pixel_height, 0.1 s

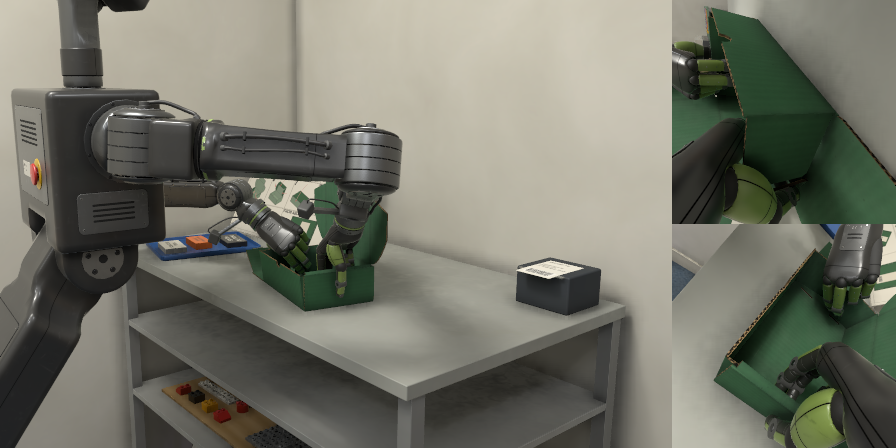R 0 409 1340, 11 99 -13, -46 17 87, 17, tips 17 30 124, 23 63 125, 6 61 123, -11 45 58, -22 42 51. L -75 419 1551, 57 72 39, -48 -9 87, 0, tips 16 -36 123, 24 -48 124, 6 -50 123, -10 -43 56, -22 -42 51. Base. Camera 442, 0 20 98, 100 0 0

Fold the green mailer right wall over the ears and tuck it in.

R335290031503501501483t503520494i499490497m500490497r501498499l501499501 L301266020500499501500t507473487i497509496m499514492r500501500l501501501 B500500500
